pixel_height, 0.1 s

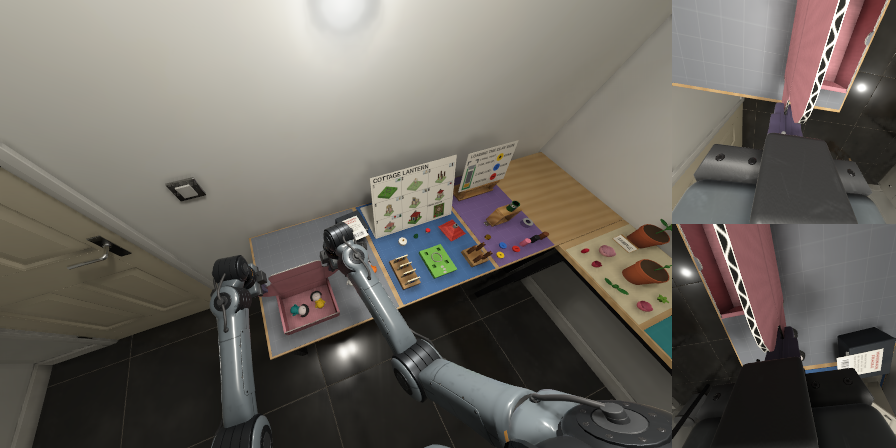R -15 766 293, -10 99 -4, -34 0 94, 4. L -250 764 208, 10 99 3, 33 0 -94, 3. Base. Camera 949, 0 85 52, 100 0 0

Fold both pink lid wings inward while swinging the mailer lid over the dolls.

R331265184500505500503 L262289185500494501503 B500500500
